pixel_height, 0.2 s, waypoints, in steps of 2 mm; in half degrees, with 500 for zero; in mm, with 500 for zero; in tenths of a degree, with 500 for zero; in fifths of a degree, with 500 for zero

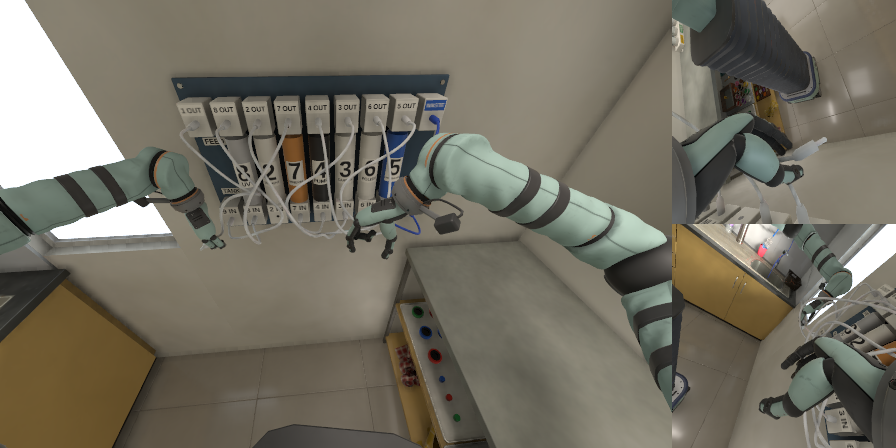R 60 307 292, -2 100 -8, -96 0 26, 32, tips 12 8 104, 13 69 105, 6 37 62. L -317 398 426, -15 85 51, -58 -49 65, 25, tips 13 -20 105, 18 -58 106, 3 -58 105. Base. Head 4 38. Camera 1502, 0 64 77, 100 0 0

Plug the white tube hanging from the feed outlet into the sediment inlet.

R367250597500500500499t500500500i500500500m500500500 L214237549501500500499t500500500i500500500m500500500 B500500500
